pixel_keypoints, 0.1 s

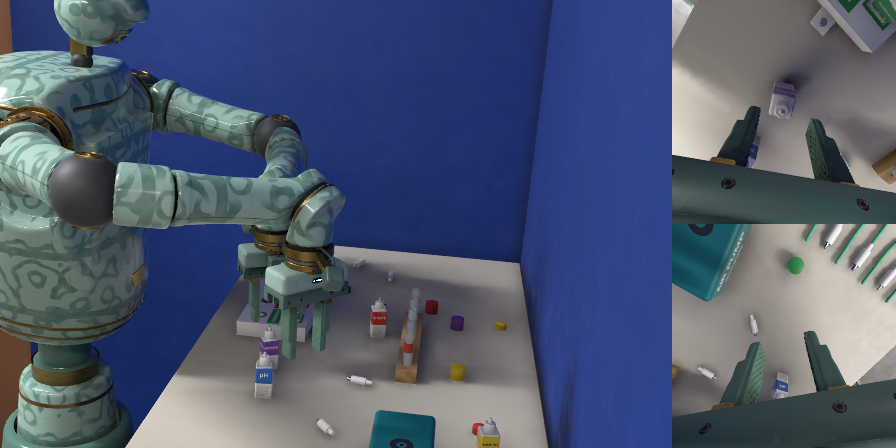R -45 170 1264, -5 95 31, -79 15 -59, 40. L -111 151 1536, -5 95 32, 94 -6 33, 46. Base. Camera 731, 5 -95 -31

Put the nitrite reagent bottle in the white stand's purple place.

R471559500 L437535501 B500500500
